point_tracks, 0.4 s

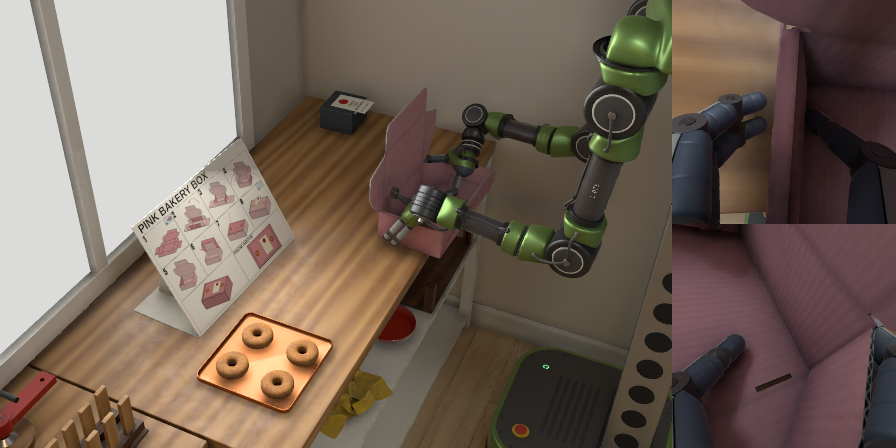R 255 -107 2407, -81 59 -2, -56 -76 33, 73, tips 0 -43 145, 12 49 146, -12 46 147. L 152 23 2245, -45 49 75, 49 -56 67, 30, tips 0 25 145, 12 -23 146, -12 -22 146. Base. Camera 1414, 0 -79 -61
0: (462.1, 159.2, 2.410)
1: (437.2, 197.1, 2.392)
2: (417.2, 172.0, 2.422)
3: (0.000, -0.043, 0.145)
4: (0.012, 0.049, 0.146)
5: (-0.012, 0.046, 0.147)
10: (417.9, 208.6, 2.156)
11: (398.0, 226.5, 2.262)
12: (389.3, 237.5, 2.228)
13: (0.000, 0.025, 0.145)
14: (0.012, -0.023, 0.146)
15: (-0.012, -0.022, 0.146)
base: (0.000, 0.000, 0.000)

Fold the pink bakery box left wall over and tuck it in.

0: (461.8, 162.9, 2.415)
1: (436.5, 201.2, 2.401)
2: (416.4, 174.4, 2.430)
3: (0.000, -0.048, 0.145)
4: (0.012, 0.045, 0.146)
5: (-0.012, 0.045, 0.147)
10: (415.8, 213.7, 2.143)
11: (395.0, 228.6, 2.249)
12: (390.3, 235.8, 2.233)
13: (0.000, 0.013, 0.142)
14: (0.012, -0.017, 0.144)
15: (-0.012, -0.015, 0.144)
